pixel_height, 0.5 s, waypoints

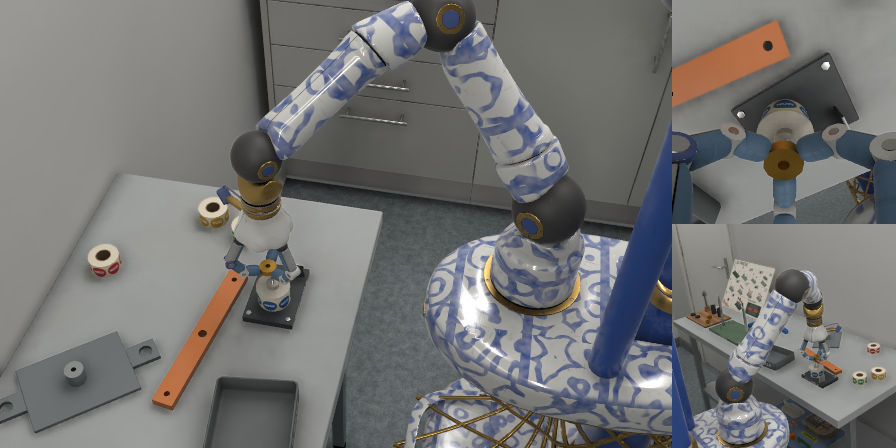R -124 1071 913, 0 100 0, 96 0 29, 23, tips 0 -19 131, 16 10 132, -17 11 132. Base. Camera 1152, -1 73 69, 100 1 0

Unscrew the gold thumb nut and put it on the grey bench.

R191248080499518501485t500505497i492496496m508495495 B500500500
